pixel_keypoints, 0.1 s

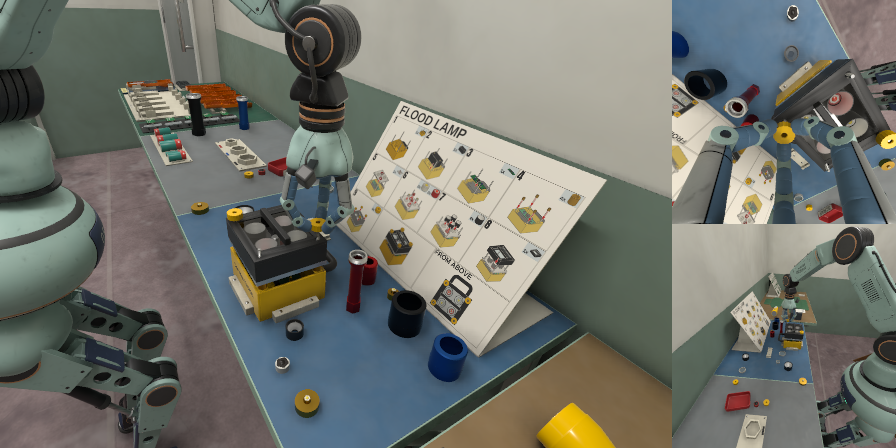R -27 -4 572, -5 84 53, -77 -37 52, 19, tips 0 -17 146, 15 9 146, -15 9 146. Base. Camera 459, 5 -84 -53

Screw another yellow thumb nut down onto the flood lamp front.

R484391509487505514475496501t500511495i485492492m515491491 B500500500
